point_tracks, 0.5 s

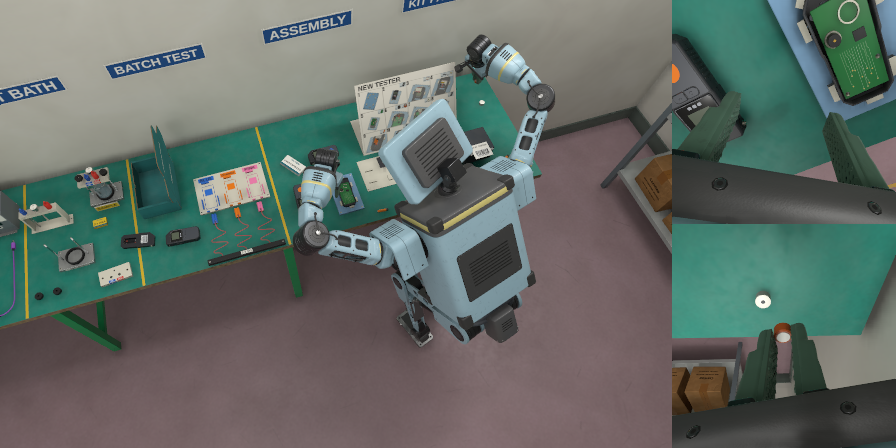R 591 -606 2082, 23 31 92, -53 -75 39, 14. L -33 -129 1920, 1 46 89, 91 37 -20, 70. Base. Camera 1733, -1 -46 -89
0: (477.2, 60.6, 1.971)
1: (478.7, 80.8, 2.075)
2: (473.5, 75.7, 2.088)
10: (325.8, 172.4, 1.813)
11: (337.1, 193.6, 1.911)
12: (316.0, 185.4, 1.929)
base: (0.000, 0.000, 0.000)

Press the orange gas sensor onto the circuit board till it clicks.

0: (488.3, 54.8, 1.860)
1: (489.4, 78.0, 1.960)
2: (486.1, 72.7, 1.973)
10: (325.9, 172.4, 1.813)
11: (337.1, 193.7, 1.911)
12: (316.0, 185.4, 1.929)
